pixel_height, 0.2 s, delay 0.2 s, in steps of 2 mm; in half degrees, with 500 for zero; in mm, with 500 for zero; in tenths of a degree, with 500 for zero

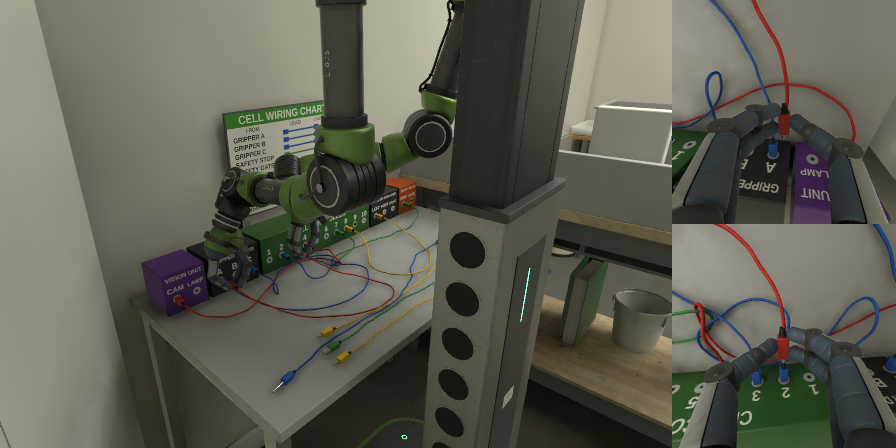R -97 518 1075, -10 99 -6, -63 -11 -77, 8, tips 0 -14 144, 12 12 146, -12 11 146. L -255 519 913, 5 99 11, -73 11 -67, 9, tips 0 14 145, 12 -12 146, -12 -12 146. Base. Camera 1397, -1 38 93, 100 2 0

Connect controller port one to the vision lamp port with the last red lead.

R303250439500500500492t500507498i500494498m500494498 L232281439500500500491t500495498i500505498m500503499 B497550501
